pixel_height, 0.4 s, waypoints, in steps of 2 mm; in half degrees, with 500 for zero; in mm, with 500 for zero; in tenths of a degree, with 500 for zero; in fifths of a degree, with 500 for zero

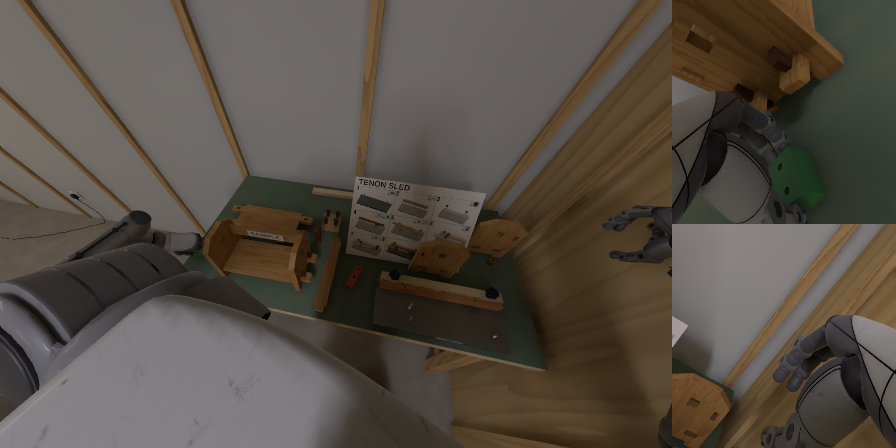R 578 380 262, 13 91 38, 28 -40 87, 43, tips 14 21 134, 26 81 135, 7 81 135, -11 43 71. L -516 738 452, -4 95 30, -97 4 -25, 45, tips 13 -19 134, 26 -80 135, 7 -81 135, -11 -44 64. Base. Head 33 51. Camera 1583, 0 78 62, 100 0 0

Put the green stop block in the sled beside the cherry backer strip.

R616239601500500500499t500500501i500500500m500500500r500500499 L197241447500502502485t501484498i499508498m500507498r500499497 B500500500
